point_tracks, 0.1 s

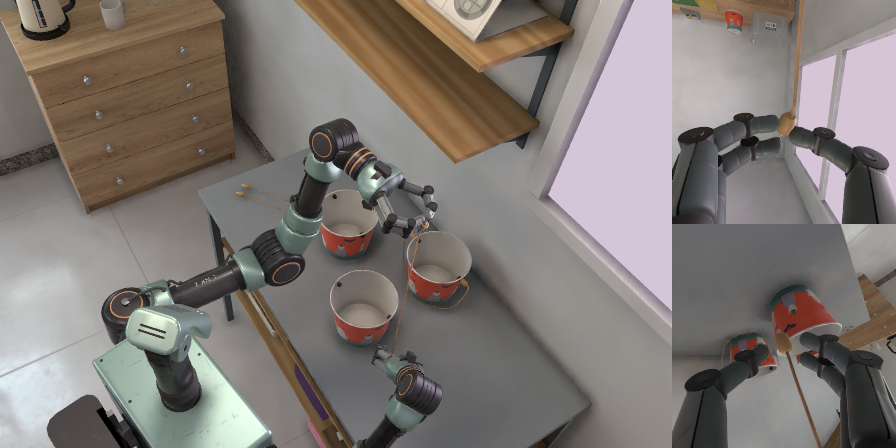R 136 314 1522, -14 -11 98, -94 -30 -17, 31, tips 0 -24 145, 12 24 146, -12 24 146. L 157 0 1124, 69 67 -28, 71 -53 47, 7, tips 0 13 130, 12 -12 131, -12 -8 130. Base. Camera 1576, 4 -63 -77
0: (404.8, 372.5, 1.404)
1: (402.1, 358.1, 1.526)
2: (382.3, 352.5, 1.518)
3: (0.000, -0.024, 0.145)
4: (0.012, 0.024, 0.146)
5: (-0.012, 0.024, 0.146)
10: (376.4, 178.9, 1.158)
11: (429.6, 219.2, 1.131)
12: (419.9, 227.3, 1.118)
13: (0.000, 0.013, 0.130)
14: (0.012, -0.012, 0.131)
15: (-0.012, -0.008, 0.130)
base: (0.000, 0.000, 0.000)

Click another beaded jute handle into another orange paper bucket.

0: (404.8, 372.5, 1.404)
1: (400.5, 357.7, 1.526)
2: (383.9, 352.9, 1.519)
3: (0.000, -0.019, 0.145)
4: (0.012, 0.020, 0.146)
5: (-0.012, 0.019, 0.146)
10: (376.4, 178.8, 1.158)
11: (428.9, 219.8, 1.130)
12: (420.6, 226.6, 1.119)
13: (0.000, 0.011, 0.128)
14: (0.012, -0.009, 0.129)
15: (-0.012, -0.008, 0.129)
